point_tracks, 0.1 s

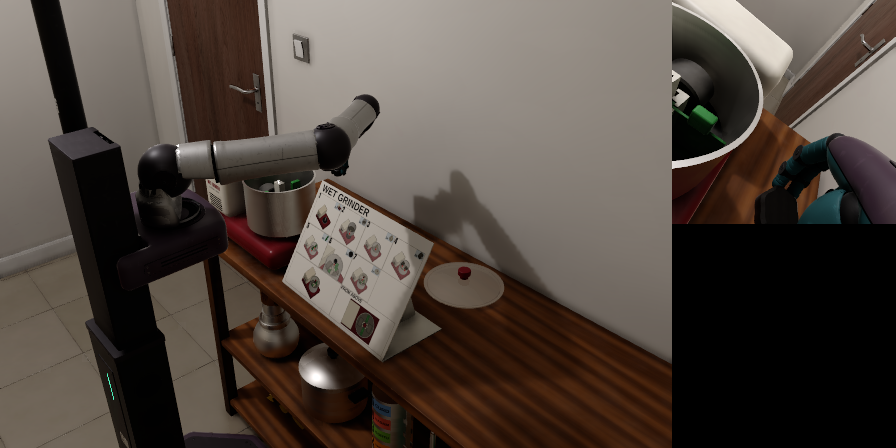R 6 -163 1948, 4 86 50, -58 -39 71, 35, tips 15 22 124, 24 73 125, 6 72 125, -10 43 56, -22 42 51. Base. Camera 1054, -3 -87 -50
0: (335.6, 127.8, 1.888)
1: (342.8, 169.8, 1.928)
2: (331.6, 163.5, 1.968)
3: (0.015, 0.022, 0.124)
4: (0.024, 0.073, 0.125)
5: (0.006, 0.072, 0.125)
6: (-0.010, 0.043, 0.056)
7: (-0.022, 0.042, 0.051)
base: (0.000, 0.000, 0.000)

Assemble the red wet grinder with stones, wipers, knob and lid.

0: (324.4, 119.2, 1.865)
1: (331.4, 160.5, 1.915)
2: (320.3, 157.0, 1.937)
3: (0.017, 0.041, 0.120)
4: (0.022, 0.063, 0.123)
5: (0.006, 0.064, 0.122)
6: (-0.010, 0.042, 0.056)
7: (-0.021, 0.041, 0.051)
